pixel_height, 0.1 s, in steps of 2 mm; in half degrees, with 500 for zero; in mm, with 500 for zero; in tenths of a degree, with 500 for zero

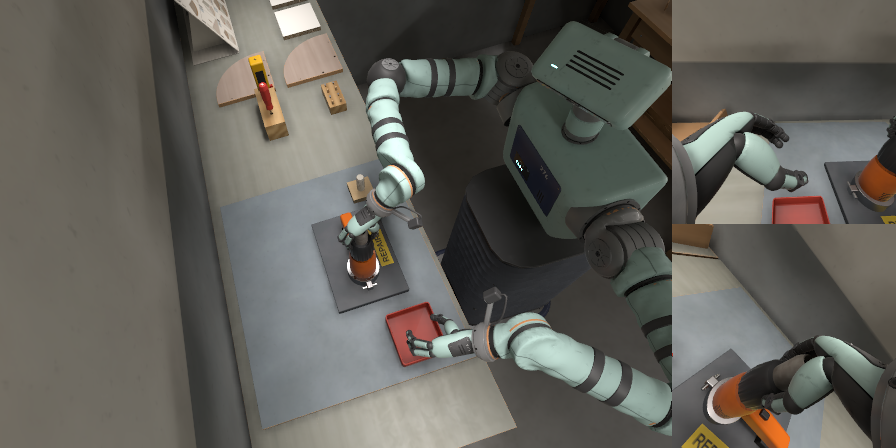R -15 846 403, 0 100 0, -94 0 -34, 44, tips 12 12 104, 18 69 105, 3 68 105. L 101 804 189, -40 71 58, 82 0 57, 46, tips 13 -10 104, 18 -69 105, 4 -69 105. Base. Camera 1894, -8 88 47, 100 9 0

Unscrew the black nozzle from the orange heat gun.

R361239524500447499486t502521496i499486498m501490498 L422326545500500500499t500500500i500499500m500501500 B500500500
